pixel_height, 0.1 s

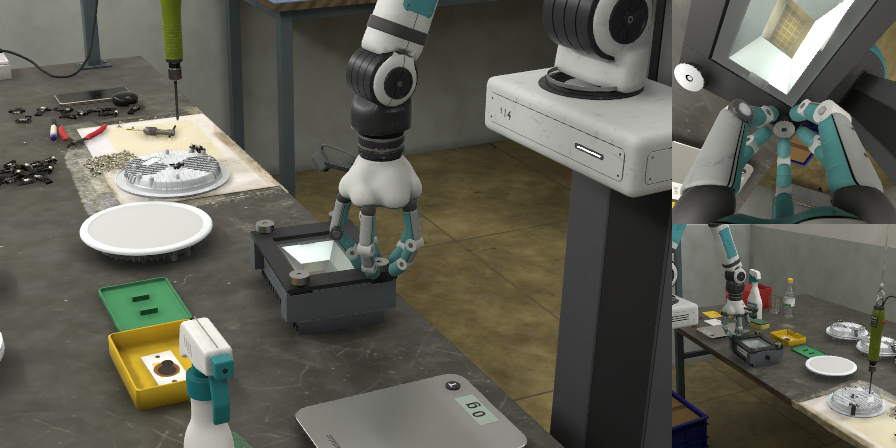R 57 626 1346, 0 100 0, 100 0 -4, 34, tips 0 -25 147, 24 -8 146, 15 20 147, -15 20 146, -24 -8 147. Camera 716, 0 39 92, 100 0 0

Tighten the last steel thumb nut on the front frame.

R378259091500469500499i500500500m500500500r500500500l500500500
